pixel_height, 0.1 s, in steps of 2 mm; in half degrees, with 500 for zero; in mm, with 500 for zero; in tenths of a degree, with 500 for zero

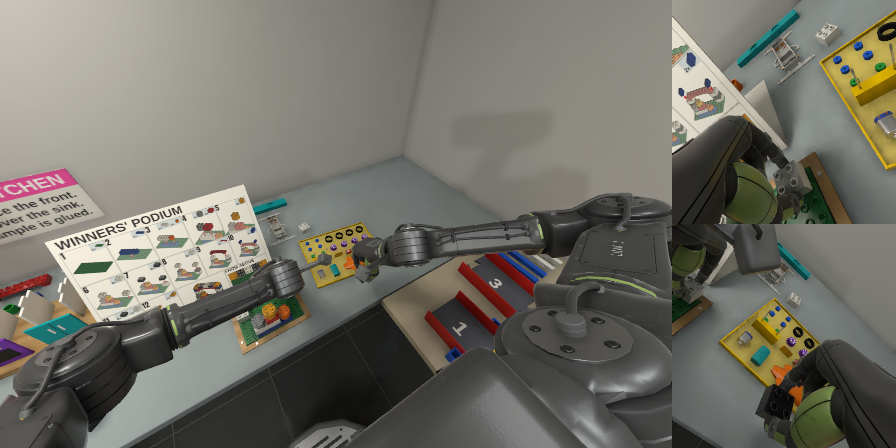R 73 554 381, 1 100 0, -55 1 83, 14, tips 15 27 124, 16 67 125, 6 45 62, -10 43 56, -22 42 51. L -144 618 374, -1 100 0, 52 0 -85, 14, tips 16 -28 124, 15 -67 125, 6 -45 63, -10 -43 56, -22 -42 51. Base. Camera 1440, 0 70 71, 100 0 0

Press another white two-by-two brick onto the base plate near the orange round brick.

R363271443500500500486t504536484i506464483m500500500r500500500l501499500 L284287410500500500486t504463484i506536483m500501501r500501500l501501501 B500500500
